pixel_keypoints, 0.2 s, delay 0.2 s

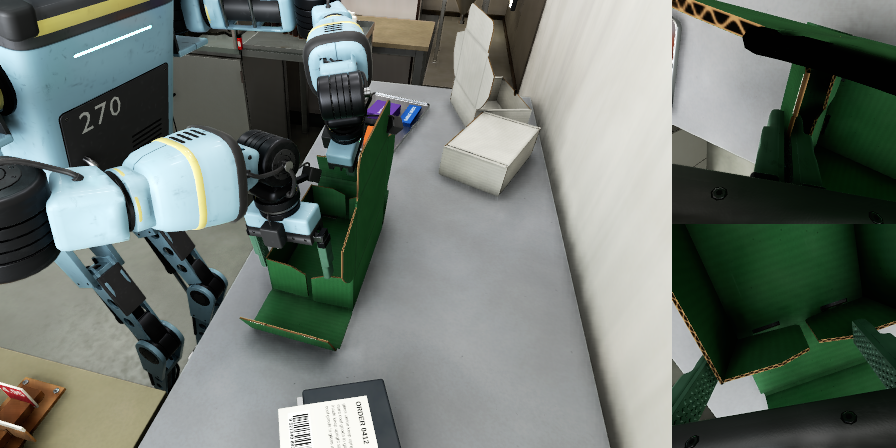R -69 68 721, 14 77 62, 92 13 -36, 110. L 33 -113 856, 12 43 89, -27 88 -39, 3. Base. Camera 600, 1 -76 -65

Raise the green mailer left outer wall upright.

R446482506428553505492573511 L516349534516423516521403528 B500500500
